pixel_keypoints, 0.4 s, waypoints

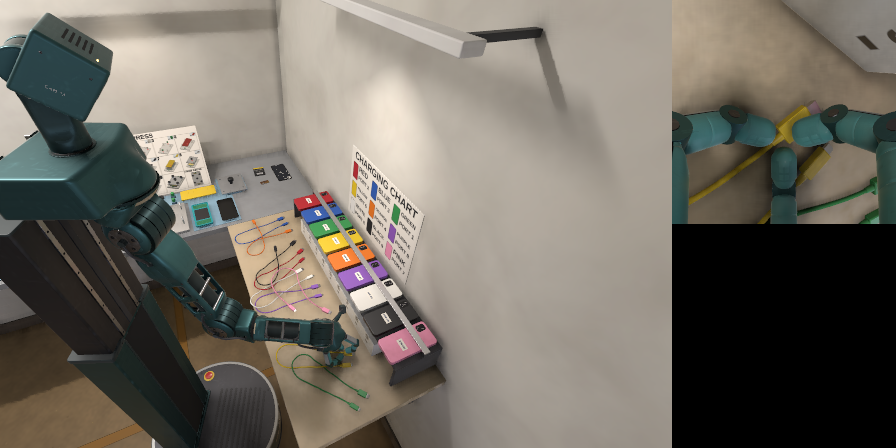R 28 413 1058, 42 68 59, 42 43 -80, 15, tips 0 -16 136, 13 8 136, -14 8 137. Base. Camera 1016, 3 -74 -67

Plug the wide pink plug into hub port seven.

R491664500505687496509695503t500505500i496498500m504498500 B500500500
